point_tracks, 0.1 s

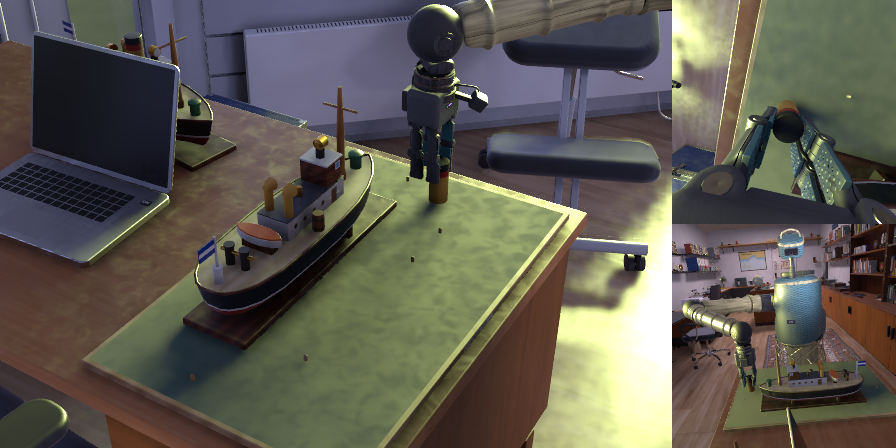R 156 -98 1635, 2 82 57, -54 49 -69, 30. Camera 1657, -2 -83 -56
0: (432.5, 98.2, 1.567)
1: (437.3, 156.6, 1.653)
2: (422.9, 170.4, 1.618)

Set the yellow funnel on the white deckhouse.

0: (432.2, 88.9, 1.557)
1: (432.7, 152.3, 1.632)
2: (426.9, 157.7, 1.618)
